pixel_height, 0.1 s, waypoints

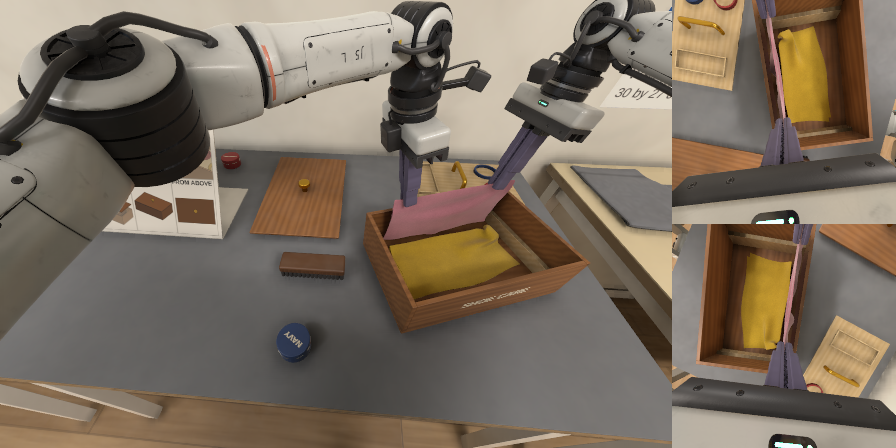R 330 318 425, -17 98 -5, -25 1 97, 2. L 138 320 377, 17 98 4, 25 0 -97, 2. Base. Head 0 46. Camera 474, 0 72 69, 100 0 0

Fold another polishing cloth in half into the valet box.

R511218114500500500502 L419236114500500500501 B501500500 E499499
